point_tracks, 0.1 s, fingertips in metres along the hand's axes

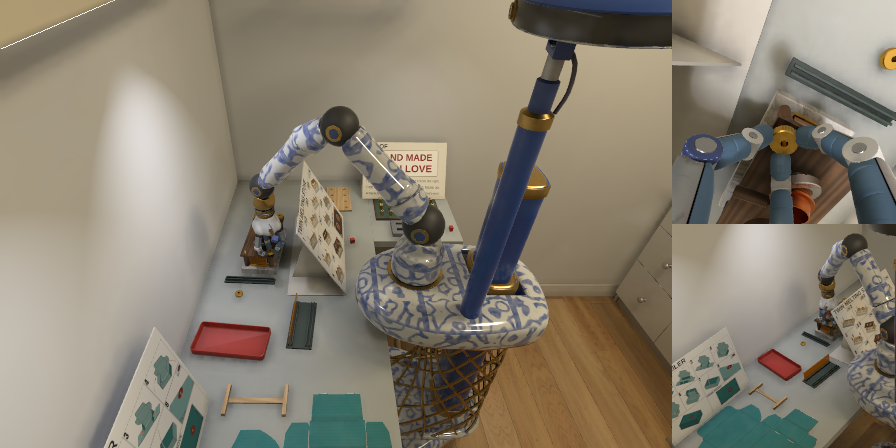R -221 85 1325, -1 79 62, -100 -7 6, 18, tips 0 -18 147, 14 11 146, -14 4 146. Base. Camera 993, 1 -78 -62
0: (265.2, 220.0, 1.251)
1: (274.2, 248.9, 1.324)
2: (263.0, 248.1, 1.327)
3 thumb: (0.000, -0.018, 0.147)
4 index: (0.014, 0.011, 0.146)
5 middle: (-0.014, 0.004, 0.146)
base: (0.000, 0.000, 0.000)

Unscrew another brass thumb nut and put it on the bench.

0: (264.9, 220.7, 1.249)
1: (271.8, 248.4, 1.327)
2: (265.0, 250.1, 1.320)
3 thumb: (0.000, -0.004, 0.140)
4 index: (0.003, -0.009, 0.136)
5 middle: (0.003, 0.004, 0.138)
